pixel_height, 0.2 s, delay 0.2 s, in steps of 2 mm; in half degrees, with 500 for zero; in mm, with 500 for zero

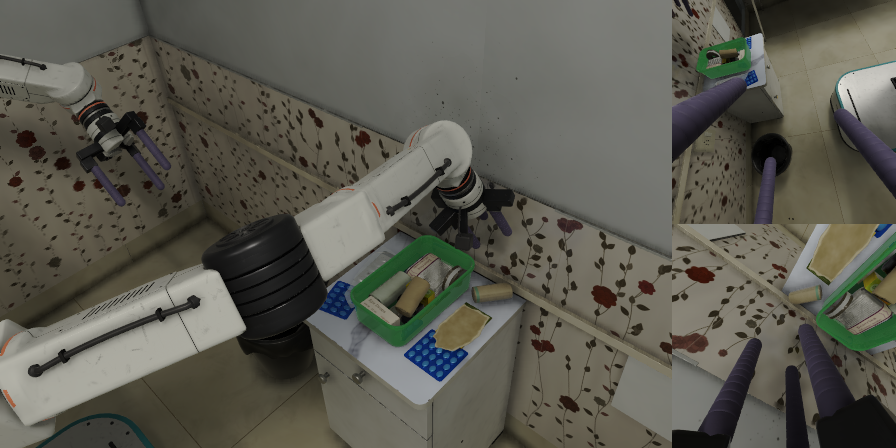R 206 704 790, 42 88 23, -74 48 -48, 53. L -447 640 937, 55 66 -50, -70 4 -71, 116. Camera 1430, -7 64 76, 99 10 0

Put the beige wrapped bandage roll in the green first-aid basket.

R486235355500500500499 L150189387500500500500
